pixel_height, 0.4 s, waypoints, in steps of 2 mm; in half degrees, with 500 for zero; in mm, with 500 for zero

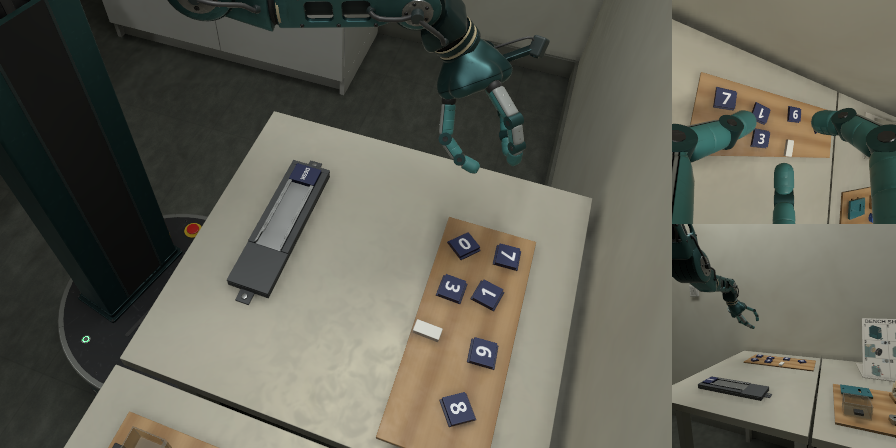R 223 631 573, 34 70 -62, -61 -34 -72, 53, tips 0 -35 153, 30 17 153, -30 17 153. Camera 1606, 0 81 59, 100 0 0

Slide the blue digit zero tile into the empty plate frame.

R482200436500500500501t500500500i500500500m500500500
